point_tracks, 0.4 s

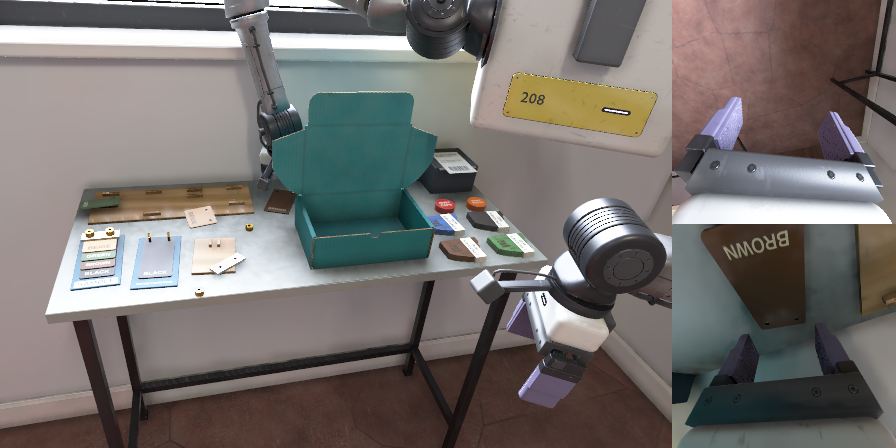R -120 -106 1169, -3 58 81, -99 -15 7, 70. L 233 159 585, -24 80 55, 16 -53 84, 94. Base. Camera 1395, 8 -83 -54
0: (281.3, 142.4, 1.071)
1: (303.2, 181.1, 1.165)
2: (266.0, 175.7, 1.172)
10: (582.8, 283.0, 0.519)
11: (523.1, 323.6, 0.632)
12: (539.9, 396.4, 0.537)
base: (0.000, 0.000, 0.000)

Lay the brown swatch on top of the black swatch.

0: (281.1, 149.4, 1.081)
1: (302.7, 187.1, 1.175)
2: (265.7, 181.9, 1.182)
10: (582.8, 283.0, 0.519)
11: (523.2, 323.6, 0.632)
12: (540.0, 396.4, 0.537)
